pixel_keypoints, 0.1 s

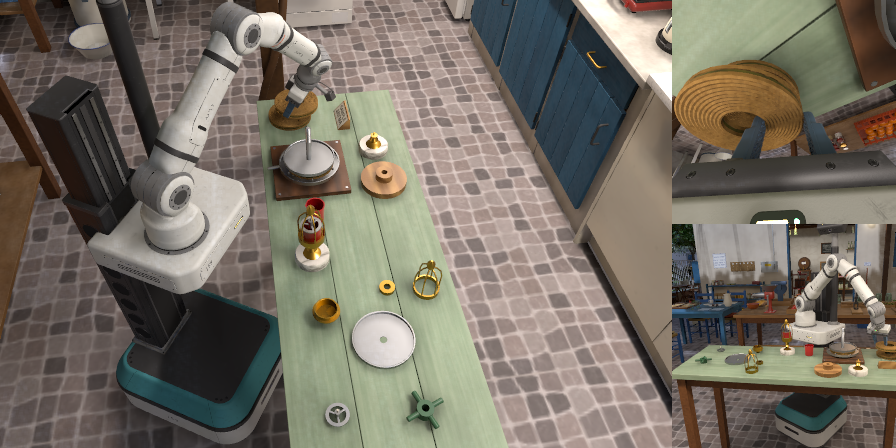R -143 -364 1815, -40 46 80, -37 71 -60, 45. Base. Camera 1239, 1 -64 -77

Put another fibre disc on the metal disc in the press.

R470274474459305474453321476
